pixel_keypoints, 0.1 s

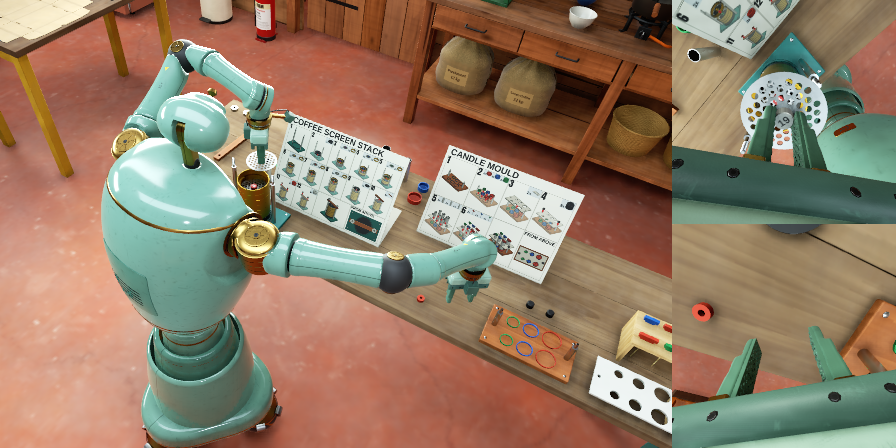R 354 211 1507, -6 68 73, 99 -2 11, 52. L -220 -199 1558, -6 67 74, 5 74 -67, 19. Base. Camera 1290, 7 -67 -74

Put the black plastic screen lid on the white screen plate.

R632570500610609500634607500 L423350500425402504426395496 B501474557
